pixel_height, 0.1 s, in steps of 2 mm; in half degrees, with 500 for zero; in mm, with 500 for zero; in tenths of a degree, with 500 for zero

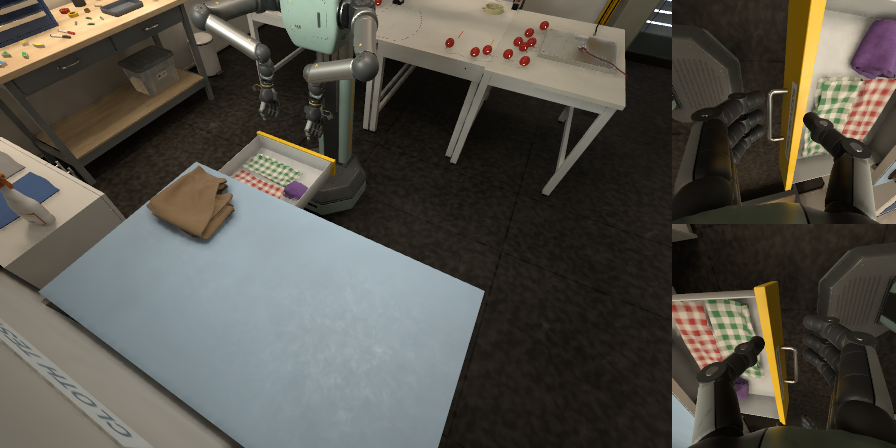R -342 972 1429, -9 98 -15, 48 17 86, 45, tips 0 -32 145, 23 30 147, 0 31 147, -23 31 147. L -113 993 1299, -13 97 -21, -48 -25 -84, 45, tips 0 32 145, 23 -30 147, 0 -30 147, -23 -30 147. Base. Camera 1824, 0 80 60, 100 0 0

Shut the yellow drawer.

R268114426500500500499t500499500i500500500m500501500r500500500 L312134416500500500501t500500500i500500500m500500500r500500500 B500500500
